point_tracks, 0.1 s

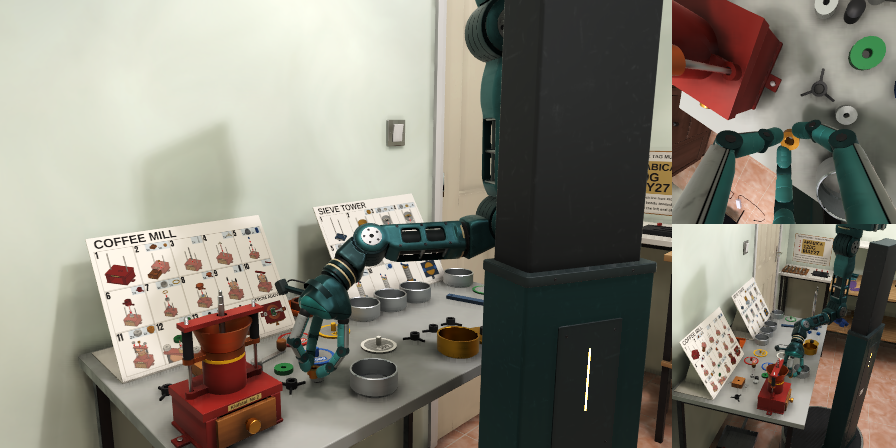R -44 250 929, -23 97 -1, 76 19 63, 17, tips 0 -10 148, 17 10 152, -17 10 152. Base. Camera 481, -2 -98 -18
0: (325.4, 298.4, 0.930)
1: (301.6, 364.4, 0.917)
2: (317.9, 364.8, 0.940)
3: (0.000, -0.010, 0.148)
4: (0.017, 0.010, 0.152)
5: (-0.017, 0.010, 0.152)
base: (0.000, 0.000, 0.000)

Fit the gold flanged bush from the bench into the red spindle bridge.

0: (323.5, 271.7, 0.920)
1: (302.9, 338.4, 0.911)
2: (312.7, 339.0, 0.925)
4: (0.007, 0.004, 0.147)
5: (-0.007, 0.004, 0.147)
